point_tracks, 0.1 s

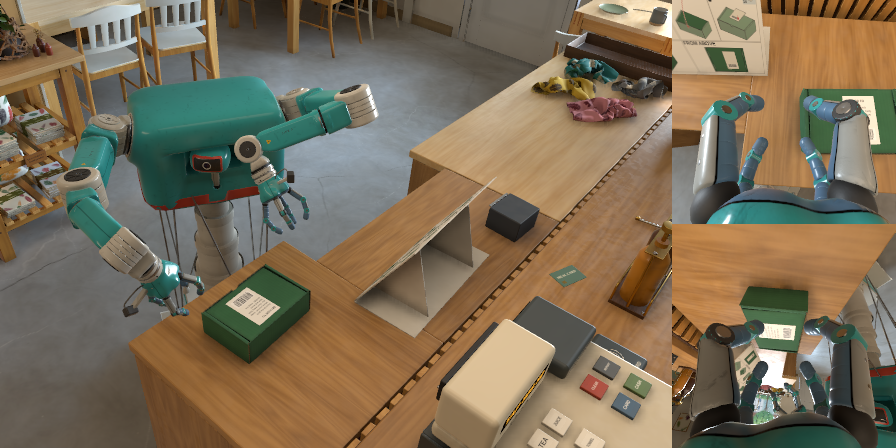R -333 159 1315, 33 51 79, -20 -79 59, 60, tips 0 -37 123, 37 0 123, 0 36 123, -36 0 123. L -112 -4 1528, 49 86 16, 2 17 -98, 60, tips 0 37 123, 37 0 123, 0 -37 123, -37 0 123. Base. Camera 1973, 5 -78 -63
0: (151.5, 271.3, 1.219)
1: (183.7, 311.7, 1.291)
2: (181.9, 280.4, 1.338)
3: (0.000, -0.037, 0.123)
4: (0.037, 0.000, 0.123)
5: (0.000, 0.036, 0.123)
6: (-0.036, 0.000, 0.123)
10: (267.2, 180.6, 1.508)
11: (290.2, 224.3, 1.488)
12: (291.8, 218.9, 1.567)
13: (0.000, 0.037, 0.123)
14: (0.037, 0.000, 0.123)
15: (0.000, -0.037, 0.123)
16: (-0.037, 0.000, 0.123)
base: (0.000, 0.000, 0.000)

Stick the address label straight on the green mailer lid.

done
